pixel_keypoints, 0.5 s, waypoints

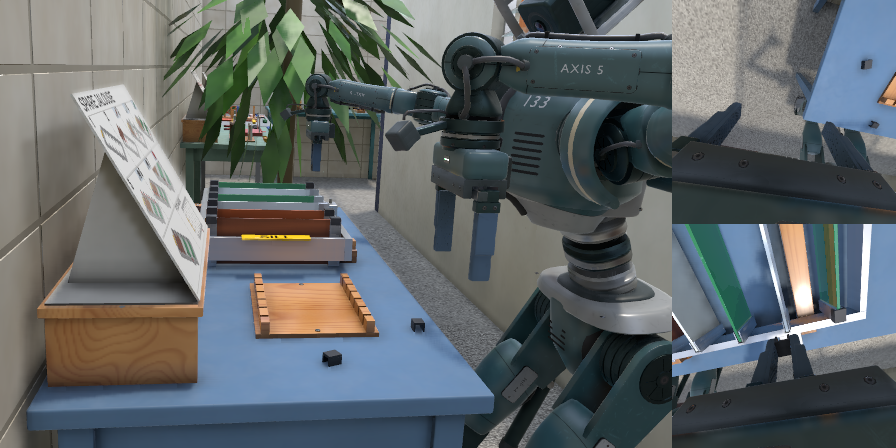R -54 -153 1755, -6 97 22, -15 -22 96, 18. L 139 34 746, -5 98 21, -16 -22 96, 110. Base. Camera 417, 5 -97 -22

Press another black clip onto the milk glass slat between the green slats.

R480366506478435512477433502 L632385499604522500643569501 B500500500
